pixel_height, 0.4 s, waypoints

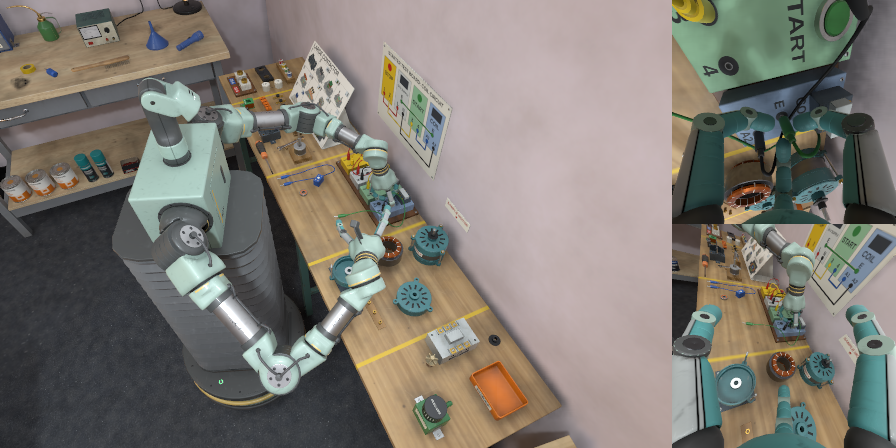R 85 918 713, 9 34 94, 99 11 -13, 142, tips 0 -82 147, 71 41 147, -71 41 147. L 194 1153 1030, 28 96 -6, 69 -16 70, 25, tips 0 20 132, 17 -10 132, -19 -12 132. Base. Camera 1220, 0 78 62, 100 0 0

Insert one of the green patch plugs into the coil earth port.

R367228302 L390197080502501516498t500500501i499500500m502501500 B500500501
